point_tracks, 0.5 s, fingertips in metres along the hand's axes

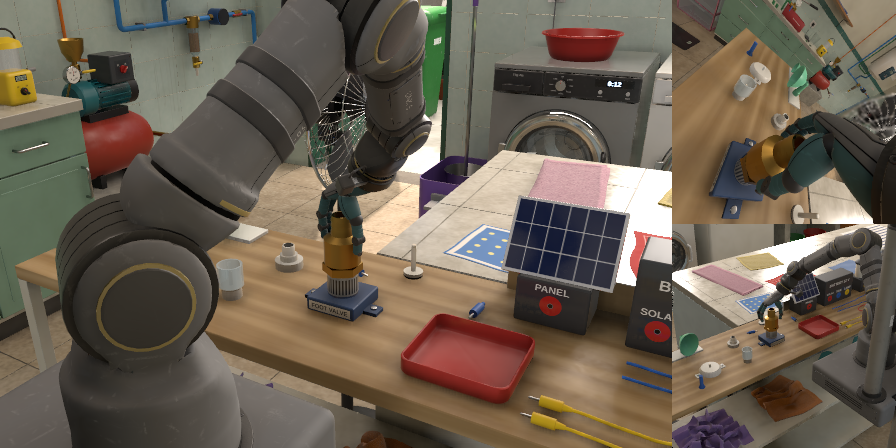R 8 22 945, 1 92 39, -58 -31 76, 62, tips 13 2 104, 17 76 105, 4 77 106. Base. Camera 494, -2 -92 -39
0: (339.8, 158.9, 0.899)
1: (357.8, 247.7, 0.914)
2: (324.8, 229.3, 0.976)
3 thumb: (0.013, 0.002, 0.104)
4 index: (0.017, 0.076, 0.105)
5 middle: (0.004, 0.077, 0.106)
base: (0.000, 0.000, 0.000)

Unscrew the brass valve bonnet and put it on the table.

0: (339.5, 159.8, 0.898)
1: (334.4, 250.9, 0.908)
2: (347.0, 228.1, 0.981)
3 thumb: (0.012, 0.002, 0.104)
5 middle: (0.004, 0.076, 0.106)
